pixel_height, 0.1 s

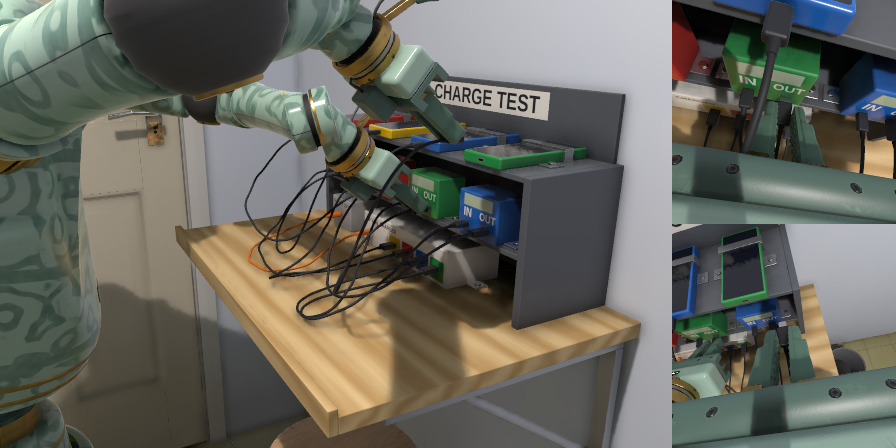R 124 109 686, 68 65 34, 45 0 -89, 11. L 113 246 867, 69 64 34, 44 0 -90, 15. Base. Camera 372, 0 30 95, 100 1 0

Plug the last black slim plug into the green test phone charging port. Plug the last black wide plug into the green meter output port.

R446129262500500500489 L418201127500500500485 B500500500
